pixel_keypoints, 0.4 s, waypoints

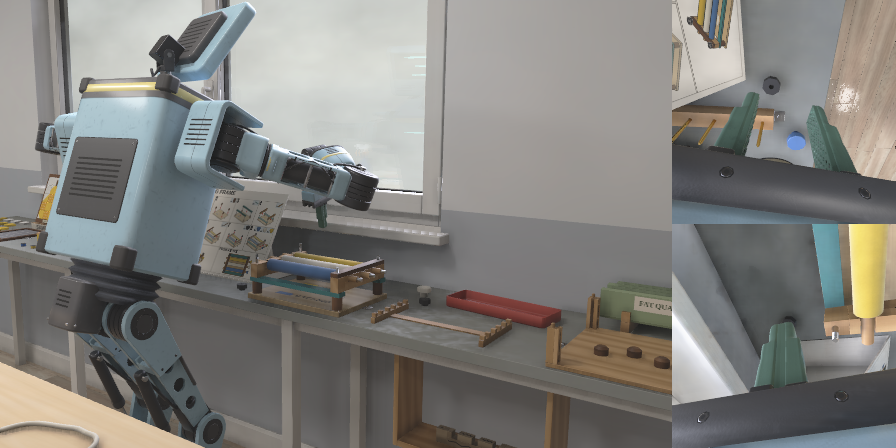R -41 -2 2047, 8 91 41, -60 37 -70, 0. L -591 -11 2208, -1 99 16, -72 11 -68, 46. Base. Camera 1274, 1 -99 -16

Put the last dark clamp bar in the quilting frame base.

R482443499488496500484499500 L318439500310495500328492500 B503525501
